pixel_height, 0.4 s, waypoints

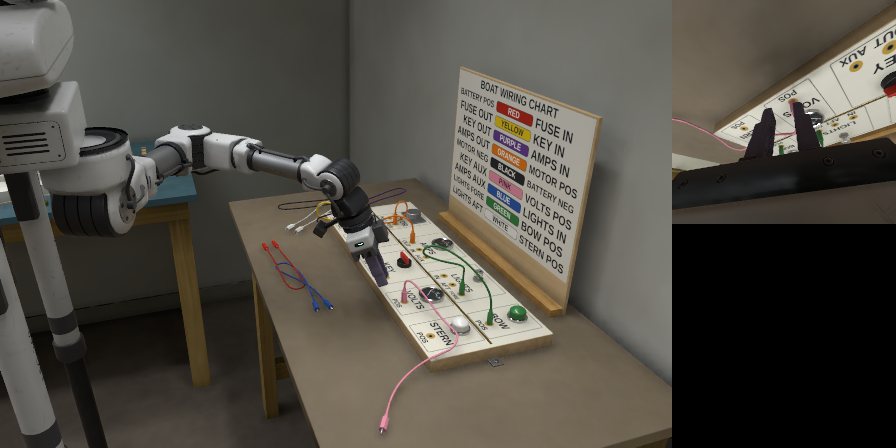R 86 606 1014, 38 92 -6, 13 1 99, 23. Base. Camera 700, 0 43 90, 100 1 0

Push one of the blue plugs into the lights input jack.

R369272109498452530500 B500500500
